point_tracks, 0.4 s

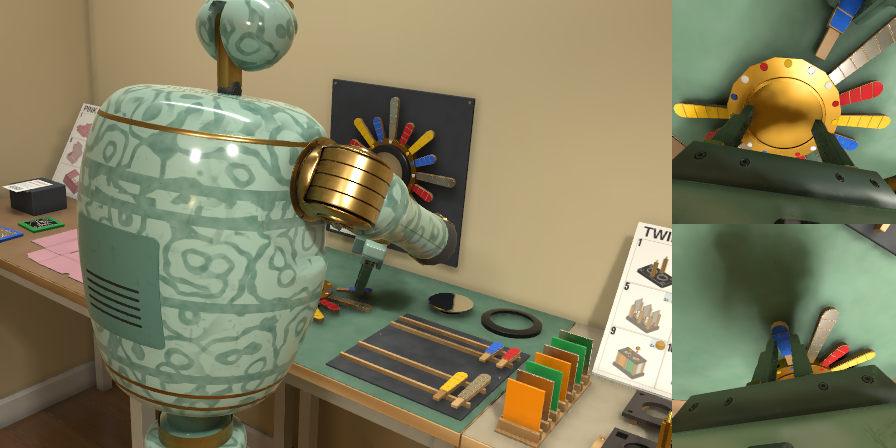R 54 139 1627, -30 90 32, -7 32 -95, 19. L -81 130 1632, -5 95 32, 17 32 -93, 82. Base. Camera 667, 5 -95 -31
0: (376.3, 237.5, 1.588)
1: (359.3, 281.8, 1.645)
2: (358.6, 288.8, 1.608)
10: (300.8, 230.5, 1.593)
11: (301.7, 290.3, 1.584)
12: (296.2, 272.1, 1.679)
base: (0.000, 0.000, 0.000)

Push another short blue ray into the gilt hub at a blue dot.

0: (372.6, 241.1, 1.590)
1: (355.6, 286.9, 1.638)
2: (355.0, 290.4, 1.619)
10: (300.7, 230.7, 1.593)
11: (301.6, 291.1, 1.582)
12: (296.1, 271.9, 1.682)
